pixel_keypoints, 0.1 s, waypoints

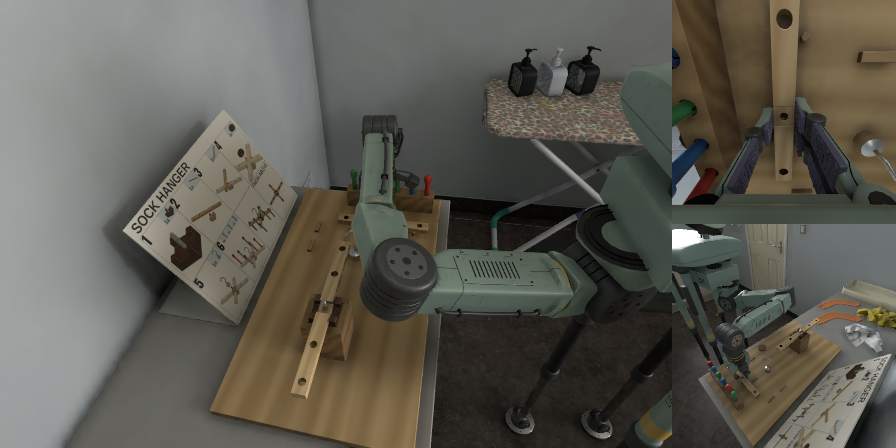R 109 -11 1028, 8 71 70, -25 69 -68, 23. Base. Camera 757, -9 -71 -70

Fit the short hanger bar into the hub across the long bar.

R542418474543474469542482483 B500500500
